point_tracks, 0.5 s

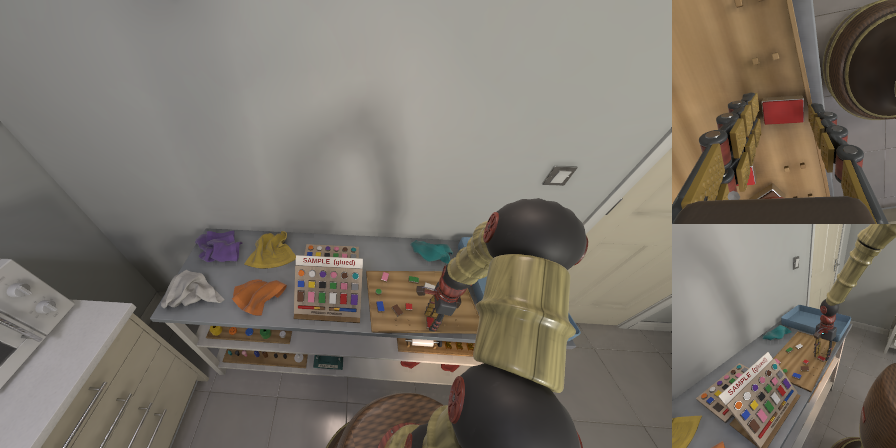R 355 351 927, 0 73 69, -20 67 -71, 47. Base. Camera 1743, 0 -72 -69
0: (441.0, 302.0, 0.844)
1: (430.9, 310.2, 0.951)
2: (432.2, 327.6, 0.903)
base: (0.000, 0.000, 0.000)

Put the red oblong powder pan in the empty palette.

0: (439.9, 303.6, 0.852)
1: (430.0, 311.1, 0.960)
2: (431.3, 329.1, 0.910)
